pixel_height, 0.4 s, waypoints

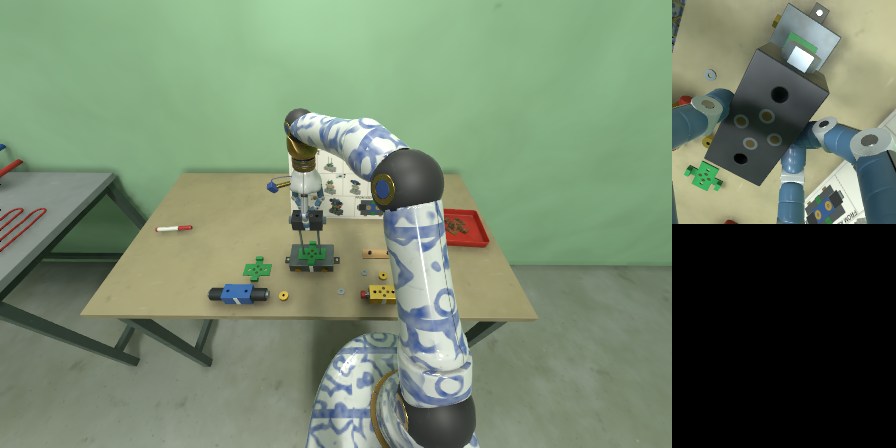R -82 507 496, -1 99 -14, 1 14 99, 31, tips 0 -45 146, 5 12 142, -6 12 142. Base. Head 0 48. Camera 732, 0 74 67, 100 0 0

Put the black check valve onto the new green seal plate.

R309232134498500500485t500533489i481481480m520480481 B500500500
